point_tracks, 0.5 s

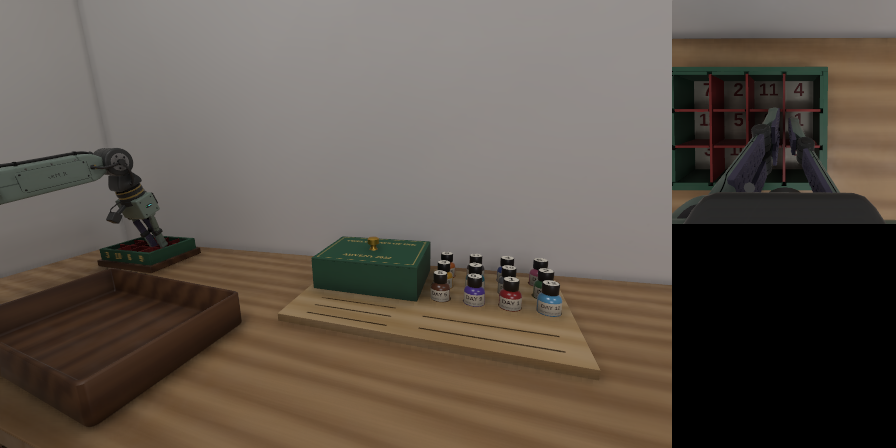R -508 50 941, 19 83 52, 92 4 -39, 11. Base. Camera 293, -6 -97 -23
0: (137.0, 204.4, 0.879)
1: (154.2, 240.1, 0.947)
2: (161.9, 240.8, 0.935)
base: (0.000, 0.000, 0.000)

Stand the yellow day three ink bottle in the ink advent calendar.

0: (136.0, 194.4, 0.870)
1: (150.9, 230.9, 0.943)
2: (163.8, 231.8, 0.923)
